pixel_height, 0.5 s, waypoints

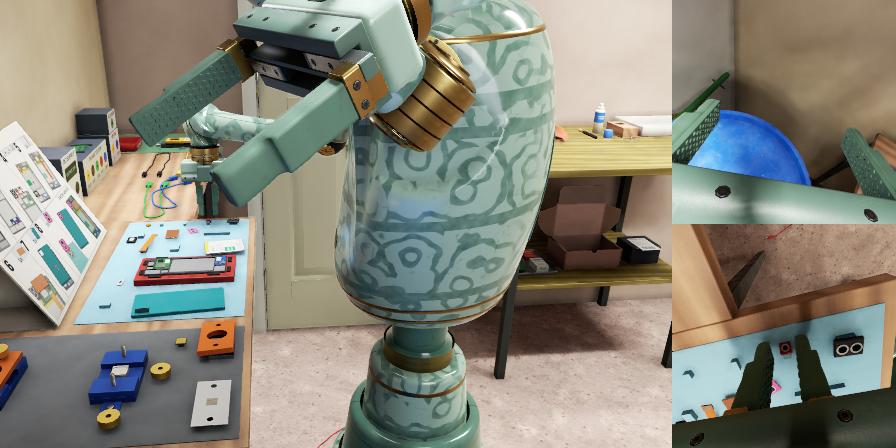R -301 500 1339, 1 99 -11, 100 0 10, 21. L -76 80 313, -72 50 -49, -57 -2 82, 110. Base. Camera 531, 0 37 93, 100 -1 0

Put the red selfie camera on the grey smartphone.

R208214017500499500500 L192144451
